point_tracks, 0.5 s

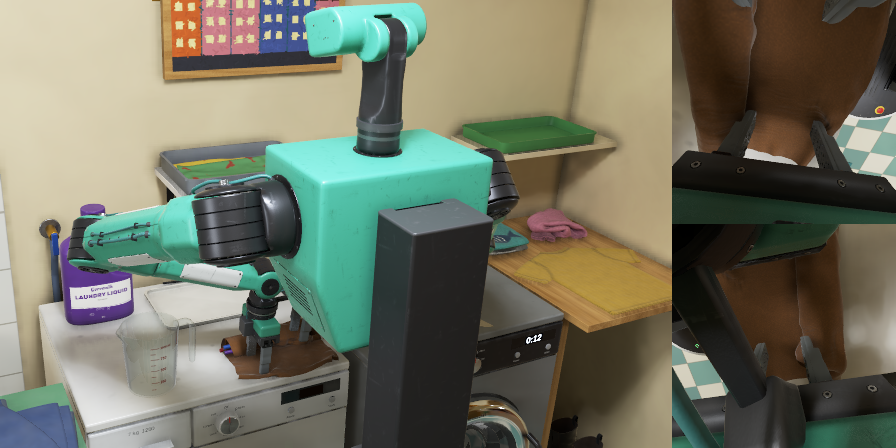R -85 247 1861, -19 92 35, -48 -39 78, 39. L -177 306 1817, -11 91 41, 46 41 -79, 65. Base. Camera 991, 5 -93 -38
0: (307.1, 283.5, 1.820)
1: (303.9, 336.2, 1.838)
2: (292.6, 323.5, 1.884)
10: (260.4, 312.5, 1.768)
11: (264.0, 368.6, 1.784)
12: (249.5, 348.3, 1.850)
base: (0.000, 0.000, 0.000)

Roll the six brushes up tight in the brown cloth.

0: (310.6, 289.2, 1.809)
1: (306.6, 341.5, 1.830)
2: (295.8, 328.9, 1.874)
10: (260.4, 313.7, 1.769)
11: (263.9, 369.8, 1.784)
12: (249.4, 349.3, 1.851)
